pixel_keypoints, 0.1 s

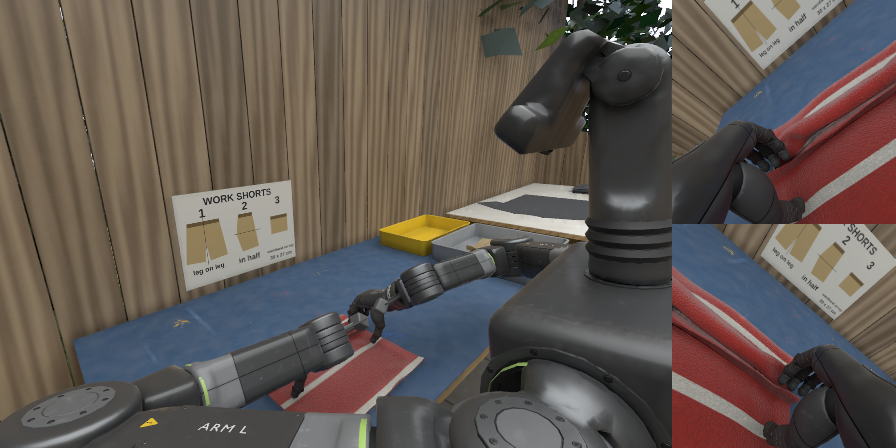R 69 261 816, -13 90 41, -67 -38 63, 46, tips 15 16 124, 21 77 125, 4 78 125, -13 77 122, -27 80 109. L -99 308 656, -13 90 41, 67 38 -64, 46, tips 15 -16 124, 21 -77 125, 4 -77 125, -13 -78 121, -28 -80 109. Base. Camera 491, -3 -97 -26

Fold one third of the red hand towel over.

R535598500536668503518648497t500500500i500500500m500500500r500500500l500500500 L453663500460751497439714503t500500500i500500500m500500500r500500500l500500500 B500500500
